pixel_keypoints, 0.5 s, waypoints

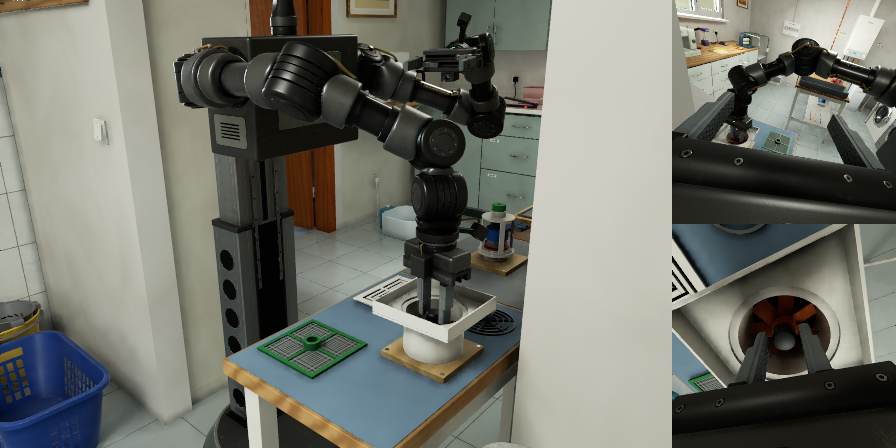R 169 150 964, 2 95 32, 60 24 -76, 36. L 207 -332 1175, -50 35 -79, -86 -13 49, 110. Base. Camera 1389, -2 -95 -32

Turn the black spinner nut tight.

R599532500591628480603630520 L616253500 B500500500
